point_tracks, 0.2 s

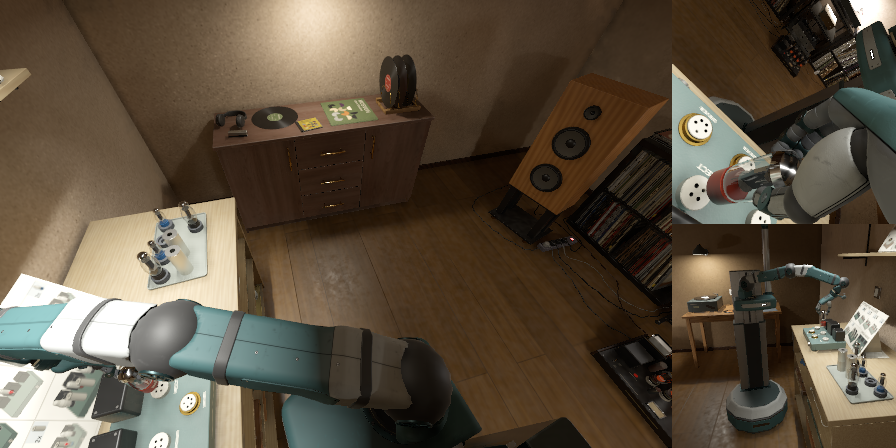R -446 322 604, 4 80 60, 99 -13 11, 31, tips 16 24 124, 21 70 125, 5 70 125. Base. Camera 1704, 0 -66 -75
0: (98.9, 341.2, 0.532)
1: (116.5, 373.6, 0.601)
2: (141.6, 369.2, 0.606)
3: (0.016, 0.024, 0.124)
4: (0.021, 0.070, 0.125)
5: (0.005, 0.070, 0.125)
base: (0.000, 0.000, 0.000)

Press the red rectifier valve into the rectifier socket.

0: (100.0, 341.9, 0.537)
1: (120.8, 373.2, 0.607)
2: (138.7, 370.1, 0.611)
3: (0.018, 0.046, 0.118)
4: (0.020, 0.055, 0.121)
5: (0.004, 0.064, 0.123)
